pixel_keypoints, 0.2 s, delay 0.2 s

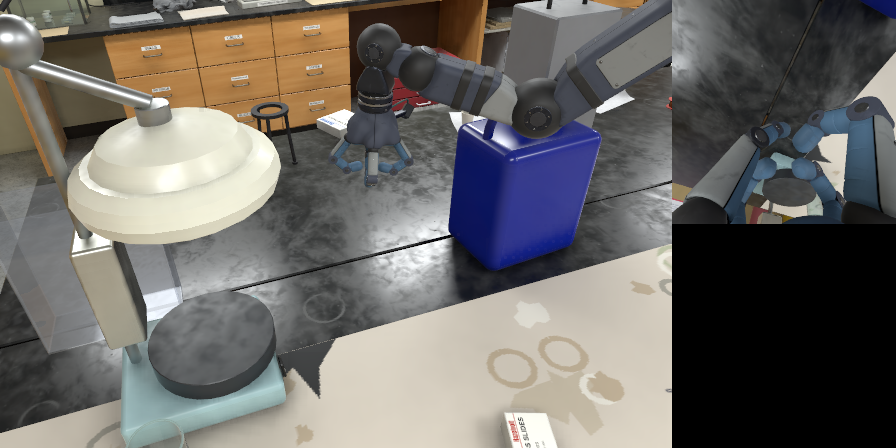R 63 -82 958, -2 80 59, -2 59 -80, 8, tips 0 -1 146, 23 0 109, 0 23 108, -23 0 108. Base. Camera 1591, -4 -82 -57

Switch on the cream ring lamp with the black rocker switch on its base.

R531404434518482442511496436t500500500i500500500m500500501r500500500 B500500500
